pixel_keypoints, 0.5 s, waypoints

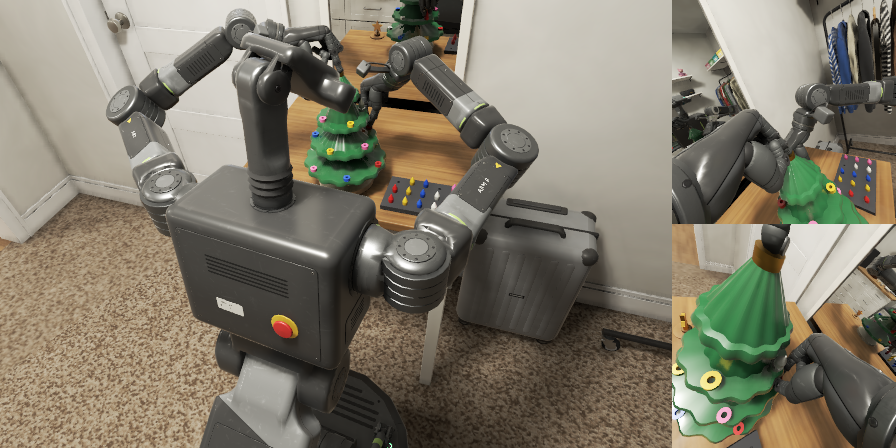R 83 -268 1164, -9 76 64, -43 -61 67, 0, tips 17 35 124, 17 56 126, 6 45 63, -10 43 56, -22 42 51. L 3 -352 1034, 63 64 44, -74 66 9, 0, tips 21 -44 80, 17 -49 125, 6 -44 74, -10 -40 66, -22 -39 60. Base. Camera 1596, -7 -71 -70

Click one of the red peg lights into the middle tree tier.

R538273502533344501530339501t500503499i501495498m500500501r500500500l500500500 L467206507497276507504267507t499500500i501508497m500500500r500500500l500500500 B500500500
